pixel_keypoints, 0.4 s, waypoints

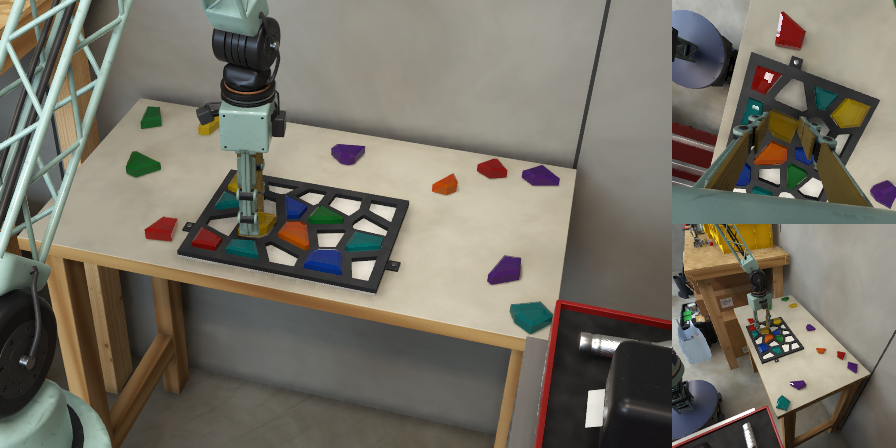R -151 -22 1744, -3 80 60, 7 -60 80, 57. Camera 1935, 2 -80 -60

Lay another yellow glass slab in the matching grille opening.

R414404503414502507418471500
